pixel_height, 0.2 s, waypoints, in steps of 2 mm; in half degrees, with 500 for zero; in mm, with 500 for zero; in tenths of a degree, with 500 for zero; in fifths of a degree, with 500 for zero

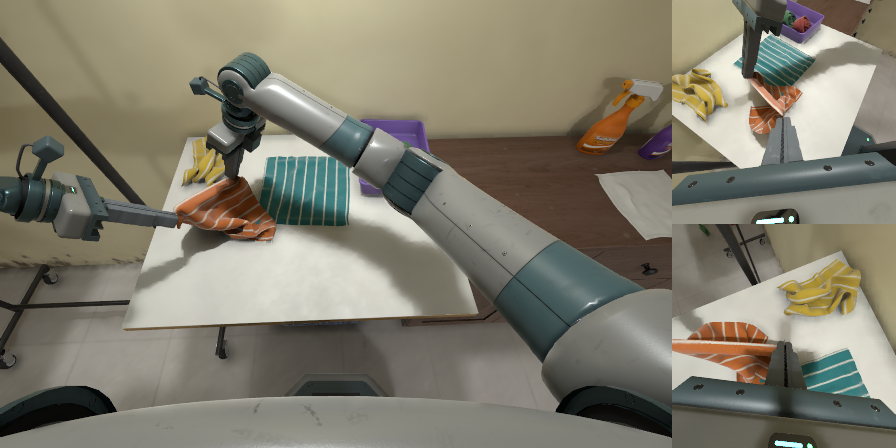R -248 519 498, -38 92 8, 45 11 89, 2. L -324 474 327, 55 76 34, 66 -16 -73, 2. Base. Head 0 56. Camera 1446, 0 83 56, 100 0 0

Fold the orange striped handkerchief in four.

R234168473497497503498 L172214501506510491498 B500500500 E501499
